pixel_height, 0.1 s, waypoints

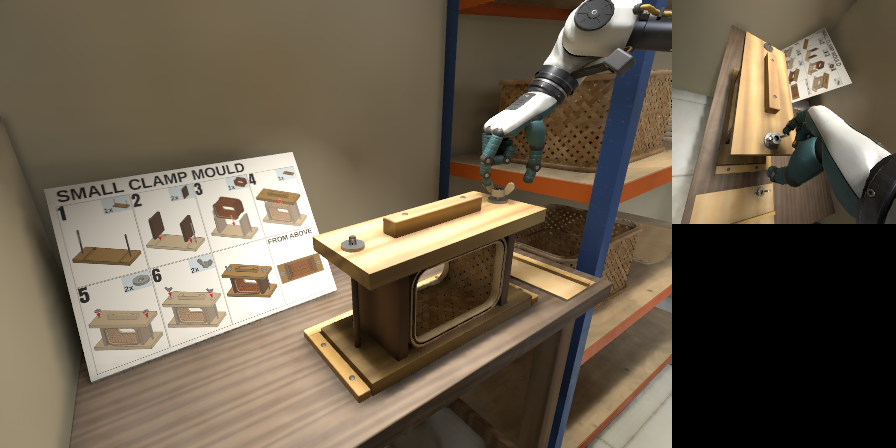R 285 156 587, 0 100 0, -100 0 -8, 38, tips 15 10 124, 16 83 125, 6 44 74, -10 40 66, -22 40 58. Base. Camera 379, -2 36 93, 100 6 0

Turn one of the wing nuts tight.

R509175223502500500501t500500500i499500500m500500500r500500500l500500500 B500500500
